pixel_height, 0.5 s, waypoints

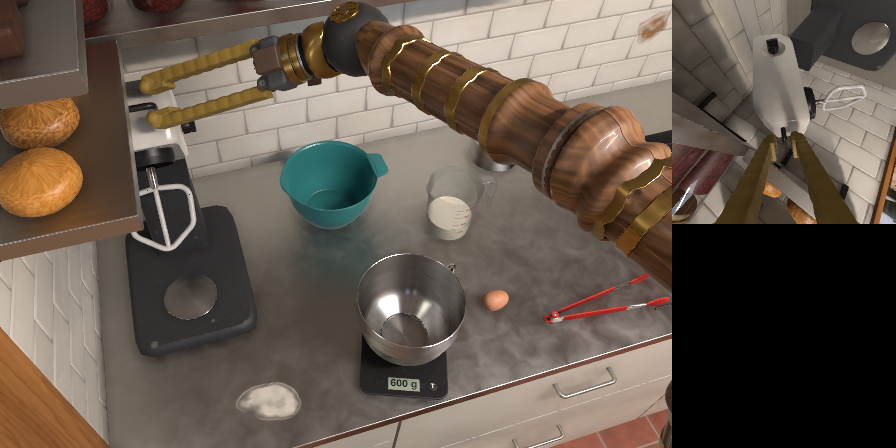R -262 589 698, -92 38 6, 22 64 -73, 27. Camera 1098, 1 79 62, 100 -1 0

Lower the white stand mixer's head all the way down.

R146104501500501500473
